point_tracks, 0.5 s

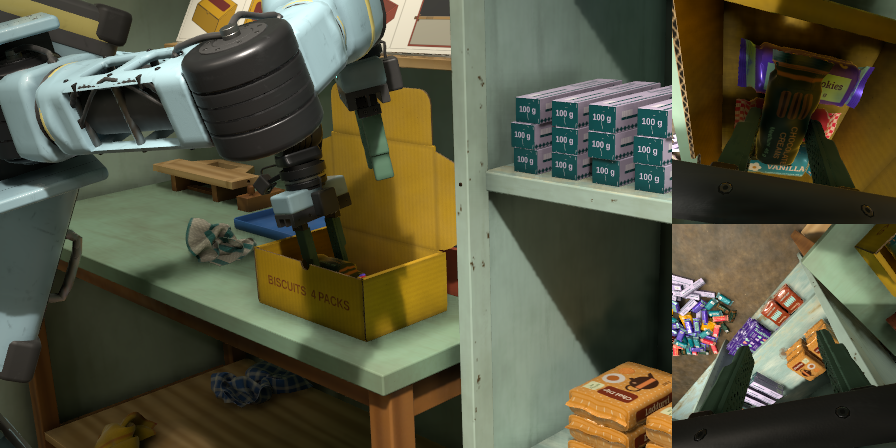R 49 -70 1141, 23 94 26, -9 -24 97, 60. L -12 58 1508, 25 95 18, 75 -31 59, 42. Base. Camera 521, -6 -96 -26
0: (353.9, 58.3, 1.110)
1: (382.4, 168.2, 1.102)
2: (373.5, 155.2, 1.179)
10: (306.2, 185.1, 1.485)
11: (342.1, 254.5, 1.526)
12: (311.1, 268.3, 1.489)
base: (0.000, 0.000, 0.000)

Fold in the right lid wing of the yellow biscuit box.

0: (352.2, 58.5, 1.113)
1: (381.3, 167.6, 1.112)
2: (375.2, 153.3, 1.183)
10: (305.8, 178.9, 1.483)
11: (345.4, 247.0, 1.527)
12: (306.8, 264.0, 1.482)
